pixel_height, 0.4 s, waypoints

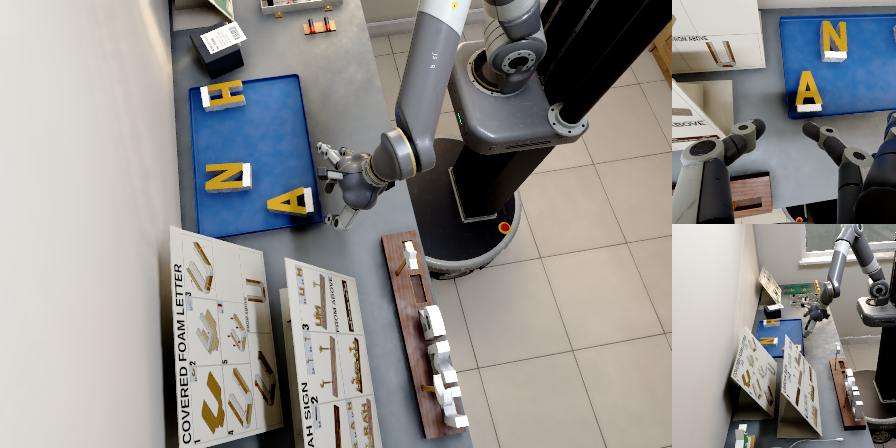R -9 920 396, -48 88 3, -2 -5 100, 48, tips 0 -37 176, 30 125 157, 0 35 178, -30 125 157. Base. Camera 1125, 0 94 35, 100 0 0

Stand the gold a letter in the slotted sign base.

R284194124502492460501t500500500i500500500m500500500r500500500 B500500500
